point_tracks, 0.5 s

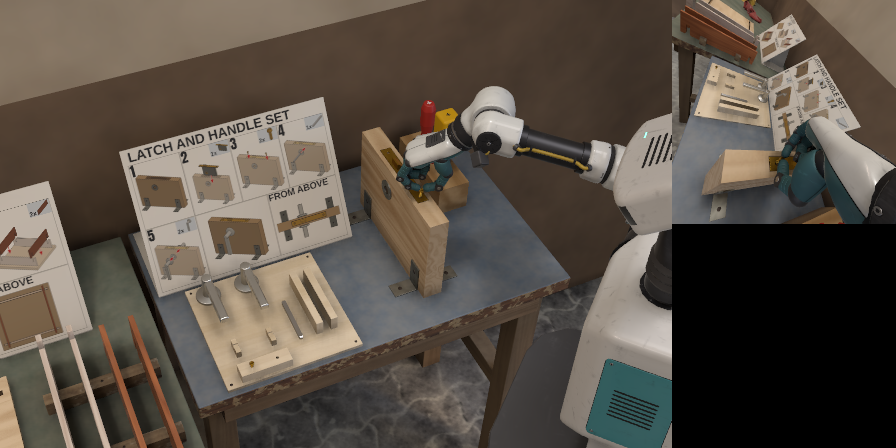R 159 -63 1883, -6 70 71, -99 -12 3, 0, tips 17 36 106, 19 55 108, 6 43 69, -10 41 62, -21 40 56. Base. Camera 1498, 0 -71 -71
0: (427.3, 141.6, 1.797)
1: (424.5, 190.4, 1.883)
2: (413.9, 189.1, 1.883)
3: (0.017, 0.036, 0.106)
4: (0.019, 0.055, 0.108)
5: (0.006, 0.043, 0.069)
6: (-0.010, 0.041, 0.062)
7: (-0.021, 0.040, 0.056)
base: (0.000, 0.000, 0.000)

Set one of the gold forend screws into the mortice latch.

0: (427.2, 142.7, 1.800)
1: (424.3, 191.3, 1.885)
2: (413.8, 190.1, 1.886)
3: (0.017, 0.037, 0.106)
4: (0.019, 0.053, 0.107)
5: (0.006, 0.043, 0.070)
